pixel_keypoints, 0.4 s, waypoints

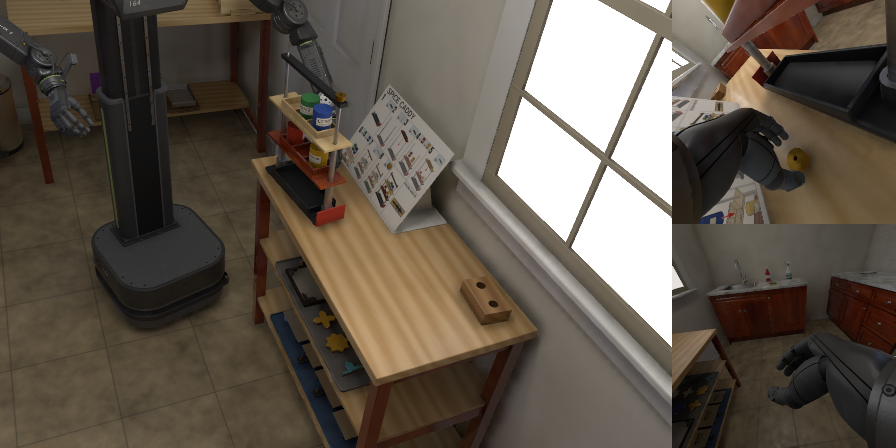R -643 -254 1693, 63 62 48, -3 63 -78, 24, tips 13 21 104, 18 58 106, 3 58 105, -11 58 103, -23 60 91. L -37 -200 2153, -11 77 63, -25 -64 73, 46, tips 13 -10 105, 18 -69 105, 3 -69 105, -11 -69 102, -23 -71 91. Base. Camera 1240, 11 -77 -63

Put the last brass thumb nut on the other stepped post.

R213303500 L491369506486407504489423508t500502500i500500500r500500500l500500501 B500500500
